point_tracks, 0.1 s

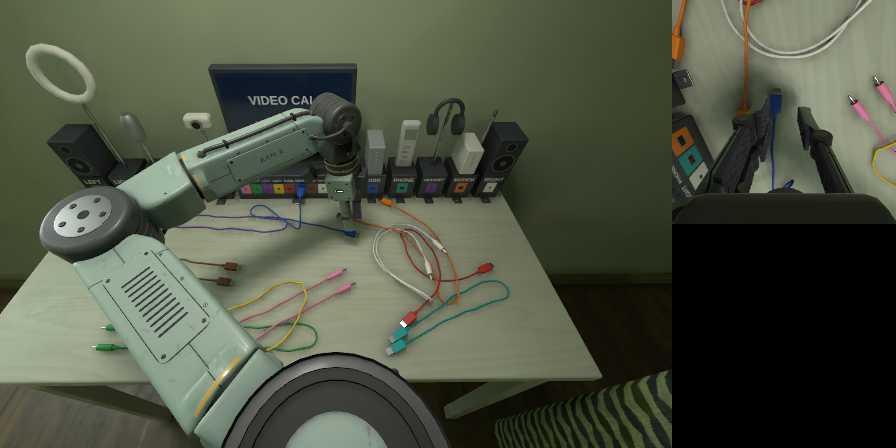R 33 -14 662, 14 67 73, -23 74 -63, 29. Base. Head 0 50. Camera 572, 0 -65 -76
0: (342.9, 176.2, 0.575)
1: (351.4, 209.5, 0.678)
2: (347.1, 224.9, 0.647)
base: (0.000, 0.000, 0.000)
head: (0.002, 0.868)

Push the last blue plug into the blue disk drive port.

0: (338.5, 181.2, 0.602)
1: (347.7, 213.2, 0.704)
2: (342.4, 227.3, 0.675)
